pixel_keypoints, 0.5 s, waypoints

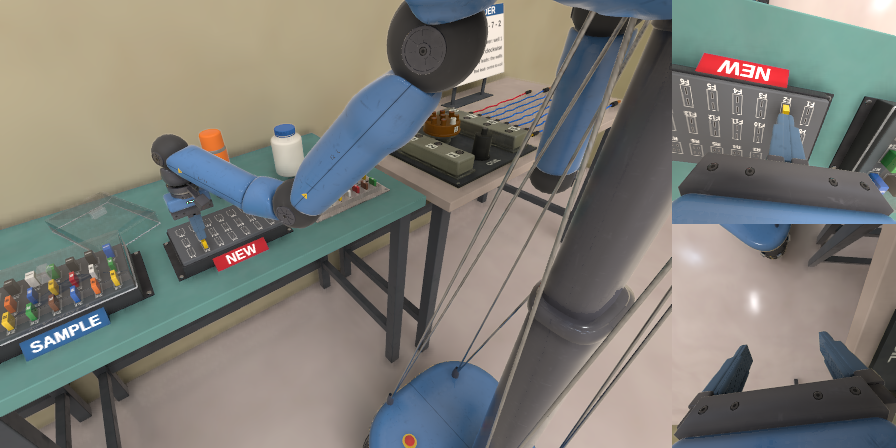R 707 -178 1117, 6 80 60, -74 -36 56, 94. L -346 23 885, 6 80 59, -82 37 -43, 0. Base. Camera 614, -6 -80 -60

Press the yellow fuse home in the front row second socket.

R729363500 L352461512362523510371517513 B500500500
